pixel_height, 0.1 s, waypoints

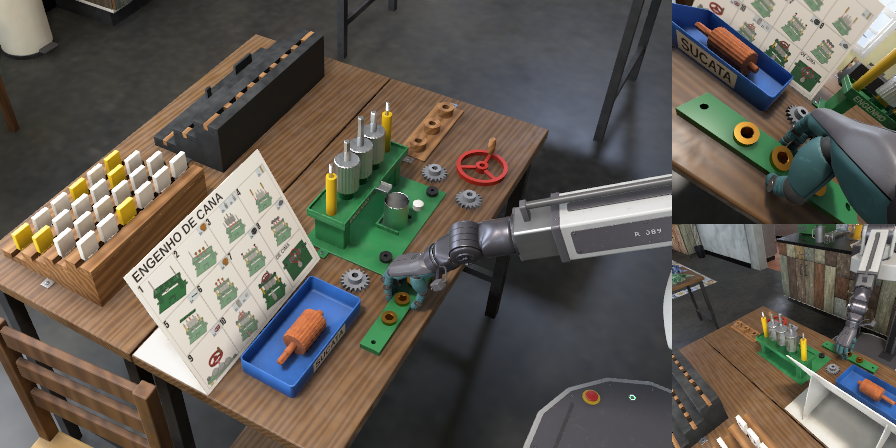R 136 1307 1087, -5 99 -9, -88 1 48, 40, tips 16 18 122, 21 74 123, 3 74 123, -13 73 120, -28 69 108. Base. Camera 1324, 0 70 71, 100 0 0

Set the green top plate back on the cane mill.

R401294029501501500486t503532489i499480496m500488497r501495499l500500500 B499500500
